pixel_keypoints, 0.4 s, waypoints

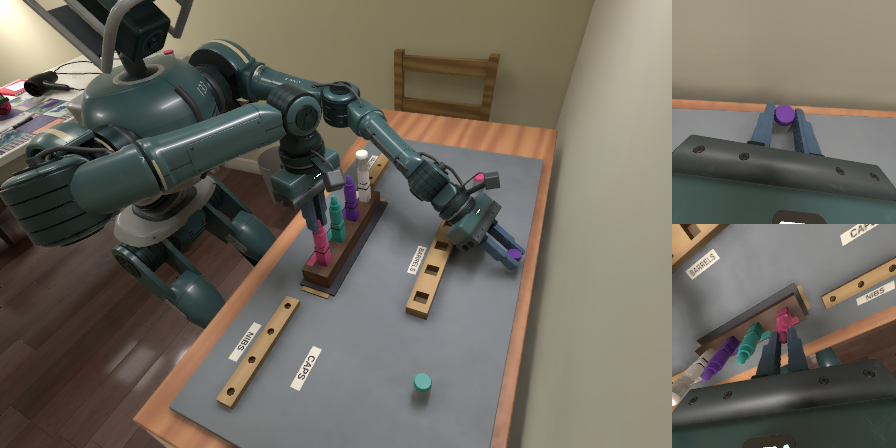R -34 -5 677, 12 73 67, -66 56 -49, 11. L 328 60 715, 74 67 -5, -58 60 -55, 25. Base. Camera 604, -11 -73 -67

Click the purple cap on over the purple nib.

R468404491483486489475496496 L628471481675546486681528477 B500500500
